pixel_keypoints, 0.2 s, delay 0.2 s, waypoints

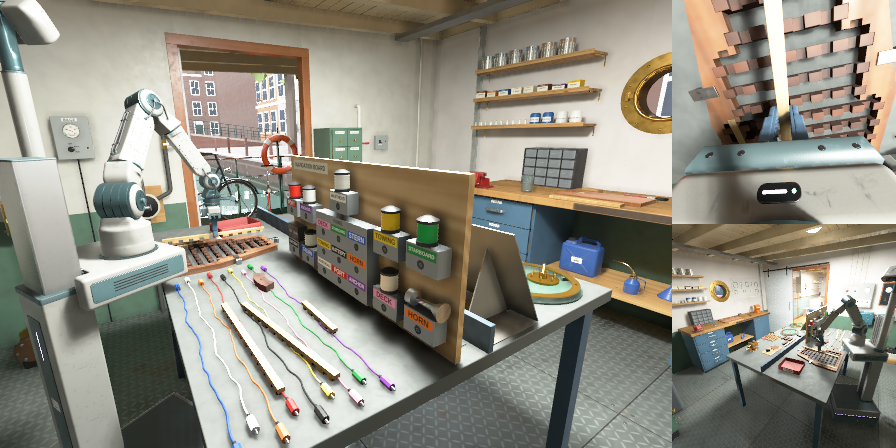R -518 38 1480, 2 97 24, 42 21 -88, 15. Base. Camera 1348, -2 -97 -25

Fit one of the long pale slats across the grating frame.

R377480527379518522381520532 B501500500
